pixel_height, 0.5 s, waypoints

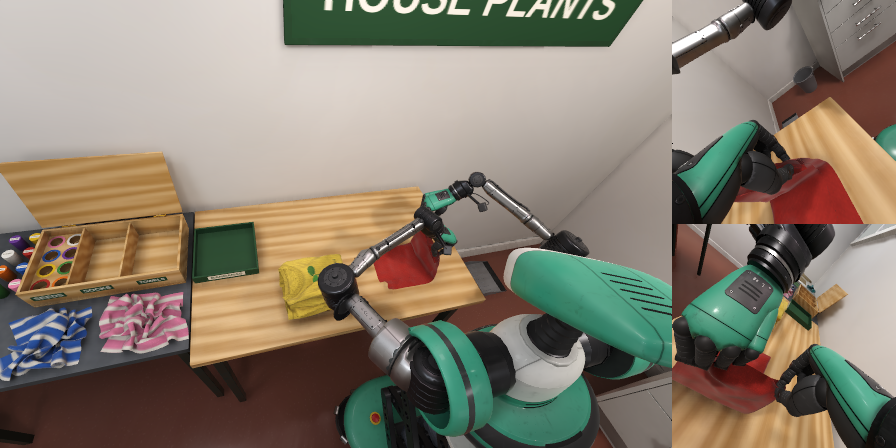R 403 810 717, -14 99 -2, -97 -14 -21, 0, tips 15 41 123, 18 52 124, 7 45 63, -10 43 56, -22 42 51. L 434 838 598, 0 100 0, -95 0 -30, 0, tips 16 -40 123, 16 -55 123, 7 -45 63, -10 -43 56, -22 -42 51. Base. Camera 971, 8 76 64, 99 -10 0

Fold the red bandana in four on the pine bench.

R415223154500500502500t502509497i501492497m500500500r500500500l501499501 L429255128498500505500t501491497i501508497m500500500r500500500l500500500 B500500500
